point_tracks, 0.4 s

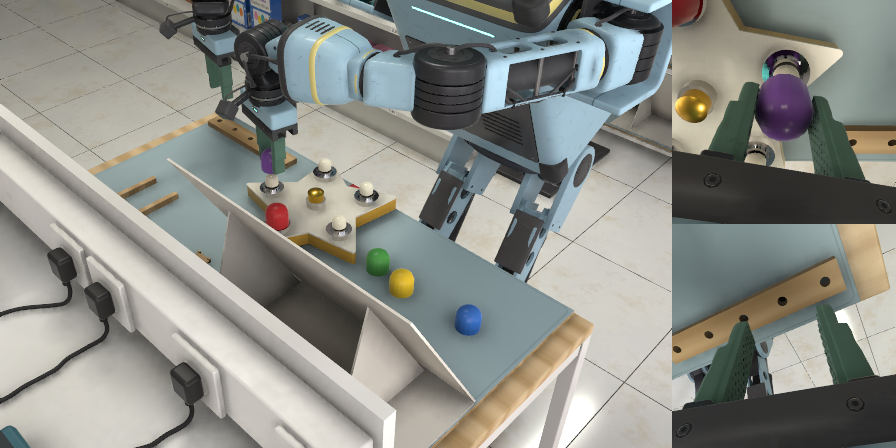R -225 -267 1441, 1 79 62, -52 -52 67, 47. L -110 -110 1268, 0 78 63, -53 -53 66, 37. Base. Camera 809, -1 -78 -62
0: (213.0, 27.7, 1.367)
1: (227.2, 93.0, 1.419)
2: (212.8, 79.4, 1.464)
10: (266.7, 96.9, 1.193)
11: (263.3, 151.2, 1.287)
12: (279.0, 166.8, 1.249)
base: (0.000, 0.000, 0.000)

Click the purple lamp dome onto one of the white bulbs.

0: (213.0, 27.7, 1.367)
1: (227.2, 92.9, 1.419)
2: (212.9, 79.3, 1.464)
10: (265.5, 101.6, 1.197)
11: (263.8, 157.0, 1.287)
12: (276.0, 169.2, 1.257)
